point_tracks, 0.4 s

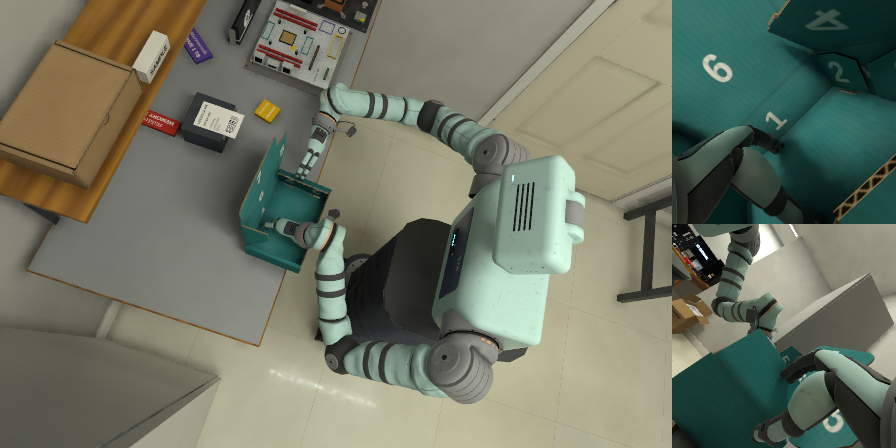R -84 -142 1132, -48 74 48, -12 48 -87, 63, tips 13 1 105, 17 76 106, 3 78 105. L -139 21 1166, -20 22 95, 92 38 11, 81, tips 13 11 102, 18 -89 104, 3 -90 105. Base. Camera 1961, 19 -29 -94
0: (324.5, 130.6, 1.075)
1: (305.9, 163.2, 1.168)
2: (299.9, 175.0, 1.096)
3: (0.013, 0.001, 0.105)
4: (0.017, 0.076, 0.106)
5: (0.003, 0.078, 0.105)
10: (288.0, 220.9, 1.052)
11: (300.9, 237.9, 1.172)
12: (266.3, 223.8, 1.161)
13: (0.013, 0.011, 0.102)
14: (0.018, -0.089, 0.104)
15: (0.003, -0.090, 0.105)
base: (0.000, 0.000, 0.000)

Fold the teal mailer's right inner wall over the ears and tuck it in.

0: (319.7, 142.5, 1.080)
1: (302.1, 172.8, 1.177)
2: (295.1, 186.2, 1.104)
4: (0.018, 0.080, 0.105)
5: (0.004, 0.078, 0.105)
10: (287.0, 222.3, 1.062)
11: (299.4, 238.4, 1.181)
12: (267.9, 225.7, 1.173)
13: (0.013, 0.006, 0.103)
14: (0.018, -0.089, 0.105)
15: (0.003, -0.077, 0.107)
